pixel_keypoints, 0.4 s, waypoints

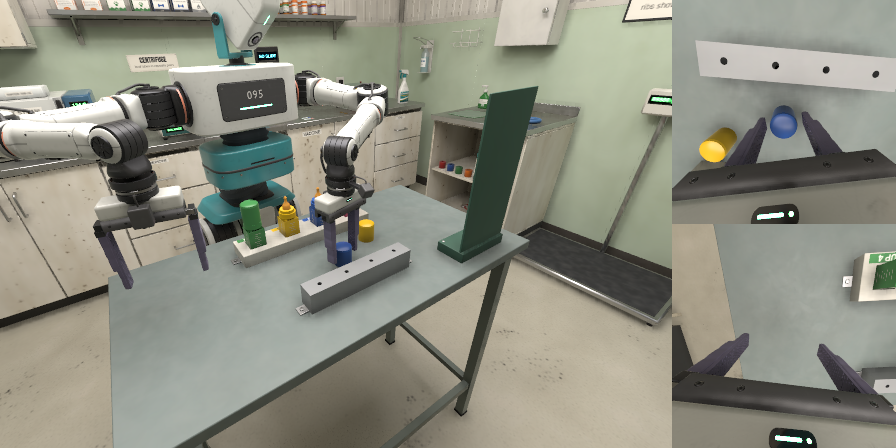R -335 95 623, 3 87 49, 93 -21 31, 128. L 17 70 795, 3 87 49, -69 38 -62, 66. Base. Camera 485, -3 -87 -49

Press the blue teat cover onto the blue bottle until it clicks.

L505476500500546516512534485 B500500500
